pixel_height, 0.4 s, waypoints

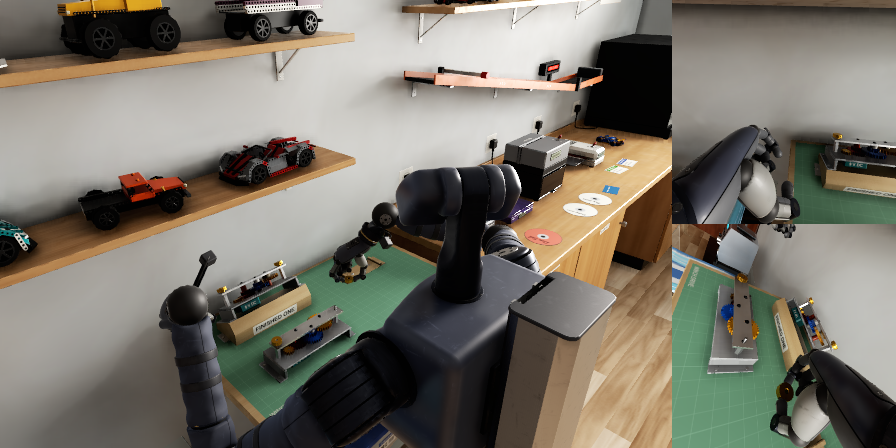R 17 755 1122, 0 100 0, -99 0 -11, 10, tips 17 29 106, 18 64 108, 6 45 63, -10 42 56, -22 41 51. L -326 657 856, 24 79 56, 92 0 -39, 22, tips 16 -21 106, 17 -72 108, 6 -43 74, -10 -41 66, -21 -39 59. Base. Camera 848, -1 45 89, 100 3 0

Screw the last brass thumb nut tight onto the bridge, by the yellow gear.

R336296103500467500490t500506497i501492497m500499500r500500500l500500500 L198314192500500500501t500500500i500500500m500500500r500500499l500500500 B500500500
